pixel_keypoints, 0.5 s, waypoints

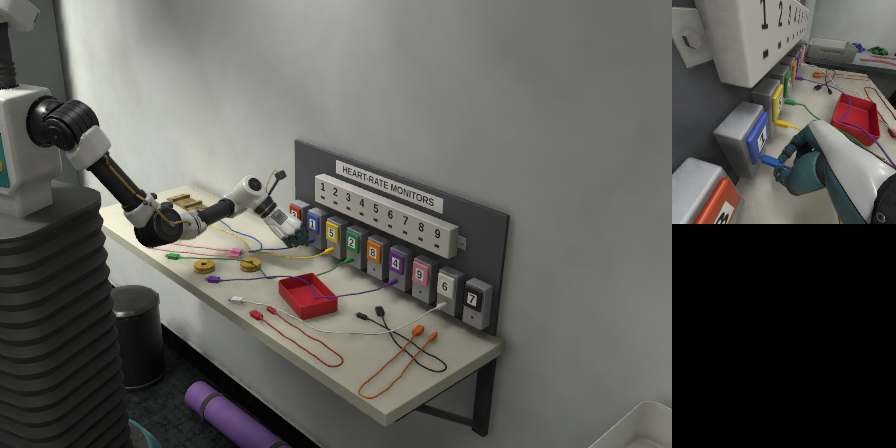R -95 53 2137, 40 64 65, 63 32 -71, 0, tips 15 37 123, 16 57 125, 6 44 69, -10 40 61, -21 40 56. Base. Camera 1829, 1 -91 -41

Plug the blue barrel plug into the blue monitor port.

R447488502465523504470528500t502514495i502487495m500500494r500501496l500501496 B500500500
